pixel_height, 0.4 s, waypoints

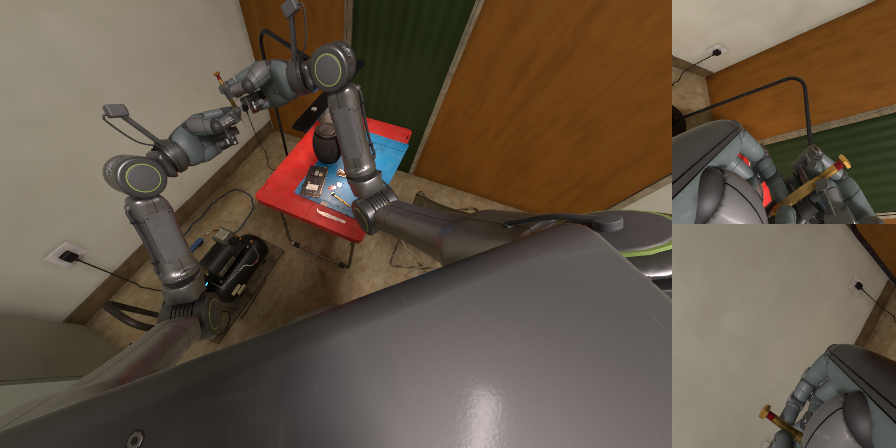R -243 258 479, -90 14 -42, -36 34 87, 0, tips 20 43 128, 22 67 130, 8 52 88, -11 48 79, -25 47 71. L -208 297 477, 90 -12 43, 36 -37 -86, 0, tips 22 -43 128, 23 -65 130, 8 -54 74, -12 -51 67, -26 -50 60. Camera 654, 0 85 52, 100 0 0

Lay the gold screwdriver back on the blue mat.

R218092396500500500501t501505496i501494497m500500497r500500497l501500498 L242110357500500500501t501494497i501507496m500501501r500500500l500500500
